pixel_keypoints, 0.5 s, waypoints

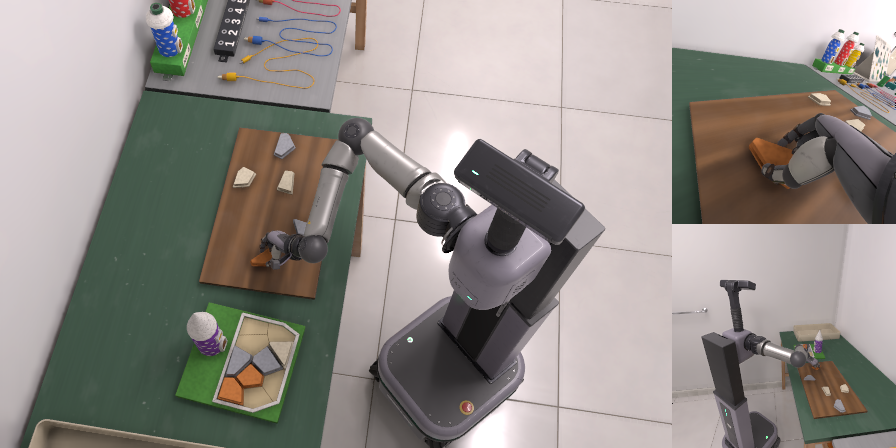R -184 84 1822, -44 58 68, -42 -81 41, 18, tips 13 18 104, 12 60 106, 5 37 57, -8 34 52. Base. Camera 2614, -1 -45 -89

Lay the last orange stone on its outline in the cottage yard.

R444500477432552476426543472t500507498i501492499m500500497r500500497 B500500500
